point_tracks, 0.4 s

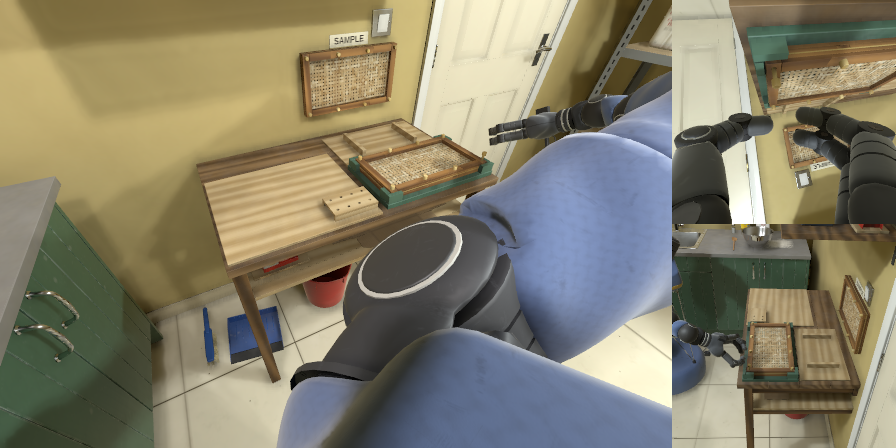R 516 -277 959, -52 0 85, -84 15 -52, 24, tips 0 -24 159, 15 23 160, -15 22 160. Base. Head -63 42. Camera 582, 0 -74 -67
0: (536.3, 126.5, 0.857)
1: (499.1, 136.8, 0.970)
2: (491.4, 136.8, 0.947)
3: (0.000, -0.024, 0.159)
4: (0.015, 0.023, 0.160)
5: (-0.015, 0.022, 0.160)
base: (0.000, 0.000, 0.000)
head: (-1.098, 0.729)

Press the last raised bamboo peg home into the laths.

0: (533.9, 113.5, 0.854)
1: (498.9, 133.6, 0.967)
2: (491.6, 135.4, 0.944)
4: (0.015, 0.022, 0.160)
5: (-0.015, 0.023, 0.159)
